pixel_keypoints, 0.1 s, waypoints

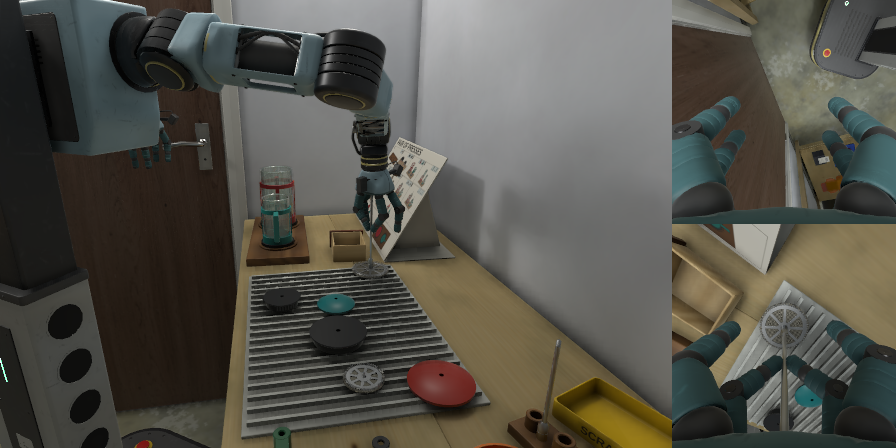R 93 1 987, 6 93 37, 69 23 -69, 78, tips 19 -47 131, 19 47 131, -19 9 129, -19 -8 129. L -511 -177 1183, 1 95 32, -17 31 -93, 80, tips 19 48 131, 19 -48 131, -19 -48 131, -19 48 131. Base. Camera 1201, -1 -95 -32

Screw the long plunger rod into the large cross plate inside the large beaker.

R538425498530492507553512484t500501500i500500500m500487493r500513493 L310338500307409504326399497t500500500i500500500m500500500r500500500 B500500500
